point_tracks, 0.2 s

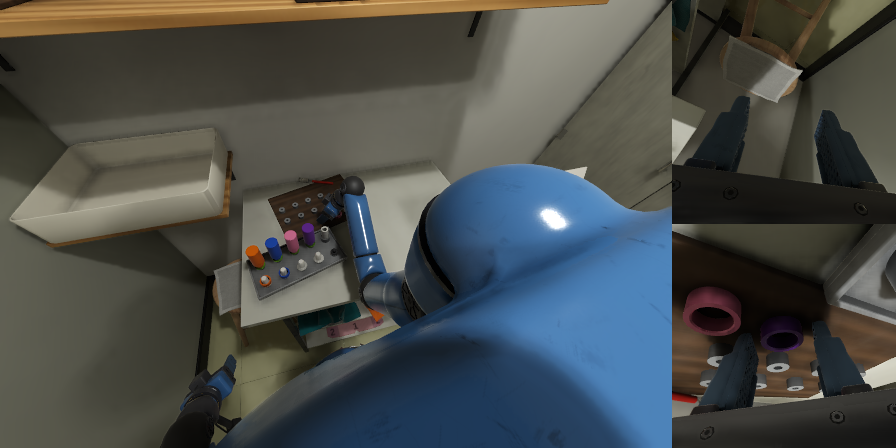R -47 -34 890, -45 36 82, -44 71 -55, 49. L -312 393 602, -25 9 96, -78 57 -26, 58. Base. Head -38 52. Camera 1512, 0 -61 -79
0: (336.8, 201.2, 0.792)
1: (327.1, 208.6, 0.909)
2: (319.0, 220.6, 0.871)
10: (205.3, 398.9, 0.486)
11: (205.4, 380.1, 0.591)
12: (232.1, 358.8, 0.612)
base: (0.000, 0.000, 0.000)
head: (-0.669, 0.913)

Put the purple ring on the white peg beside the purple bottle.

0: (336.8, 201.4, 0.792)
1: (325.9, 210.4, 0.904)
2: (320.2, 218.9, 0.877)
10: (205.3, 399.0, 0.486)
11: (205.4, 380.1, 0.591)
12: (232.0, 358.8, 0.612)
